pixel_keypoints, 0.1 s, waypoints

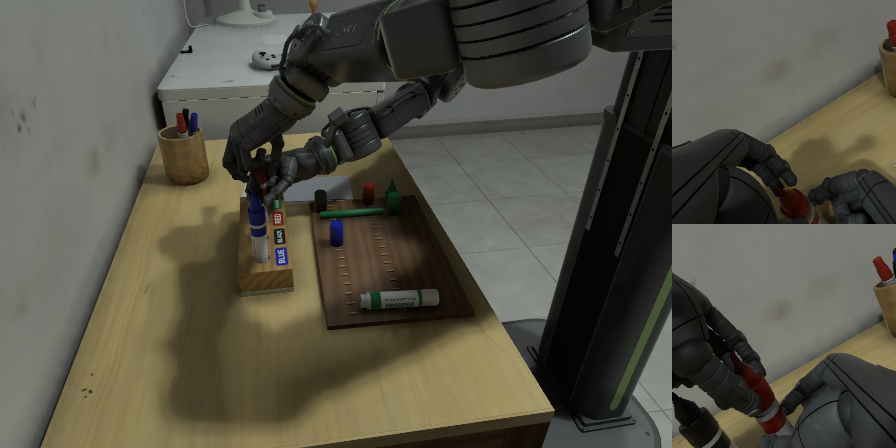R -116 -40 748, -33 76 -56, -94 -19 30, 7, tips 14 25 104, 13 51 105, 6 38 52, -9 36 47, -19 35 43. L -115 -78 723, -2 75 66, 97 -14 20, 26, tips 12 -20 104, 20 -58 105, 5 -58 105, -8 -34 55, -18 -33 49. Base. Camera 1195, -1 -84 -54

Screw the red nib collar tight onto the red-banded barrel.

R453379500429461503417457500t502519493i503481492m500500500r500500501l500500500 L413307503435417501407422503t500500500i500500500m500501500r500500500l500500500 B501500500
